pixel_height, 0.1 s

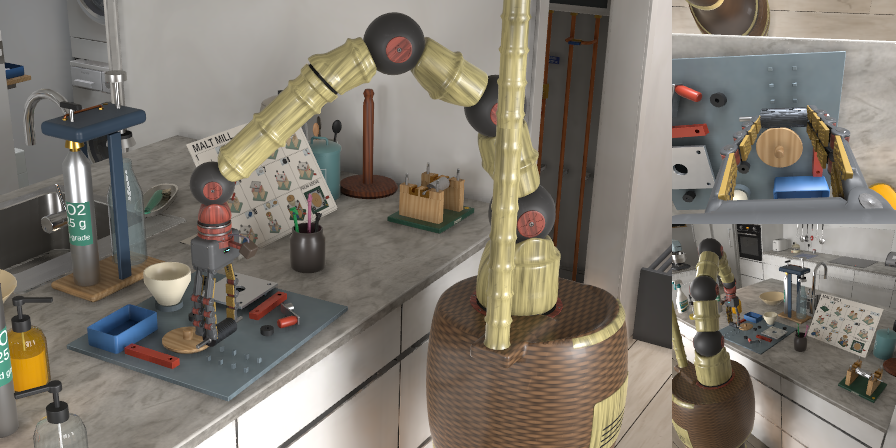R -225 898 1790, 0 100 0, -50 0 -86, 69. Base. Camera 990, 0 36 93, 100 0 0

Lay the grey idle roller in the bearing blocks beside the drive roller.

R225309103500500500490 B500500500
